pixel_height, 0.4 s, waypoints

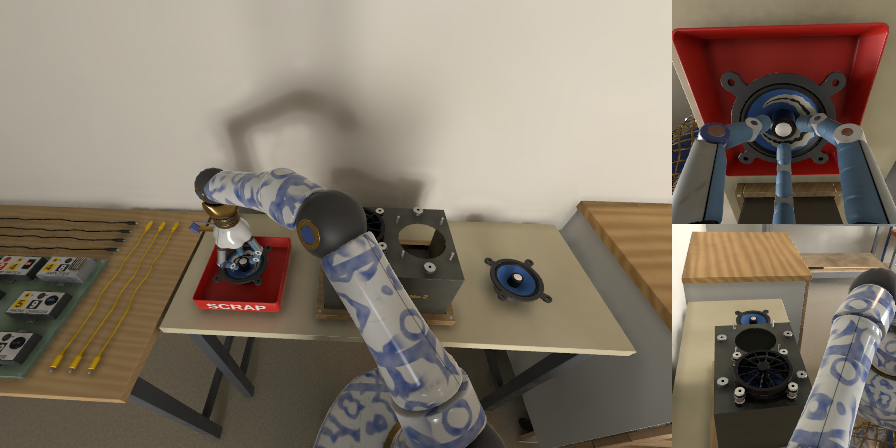R -253 630 466, -1 100 0, 56 0 83, 34, tips 0 -25 146, 21 12 146, -22 13 146. Base. Camera 710, 0 73 69, 100 0 0

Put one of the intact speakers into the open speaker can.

R244242150500500500509t500496501i504502501m496502501 B500500500
